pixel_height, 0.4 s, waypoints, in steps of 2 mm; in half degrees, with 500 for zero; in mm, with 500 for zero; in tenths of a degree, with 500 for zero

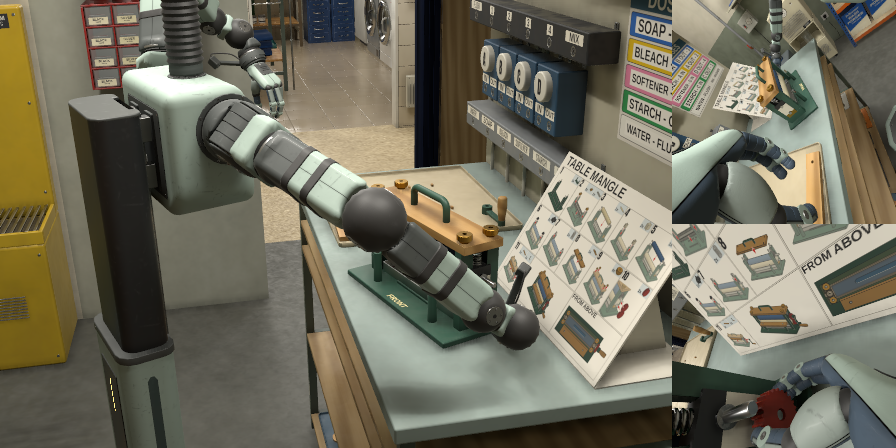R 248 671 1267, -46 2 89, 69 64 34, 35, tips 13 15 104, 19 61 105, 5 64 105, -8 37 47. L -179 461 1858, 2 100 1, -70 1 72, 37, tips 13 -14 104, 20 -64 105, 5 -64 105, -9 -34 55. Base. Camera 1605, -1 38 93, 100 3 0

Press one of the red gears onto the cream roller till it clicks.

R480297467501499501485t504539484i499481495m500479492r500499500 L266112572499501500499t500500500i500500500m500500500r500500499 B500500500
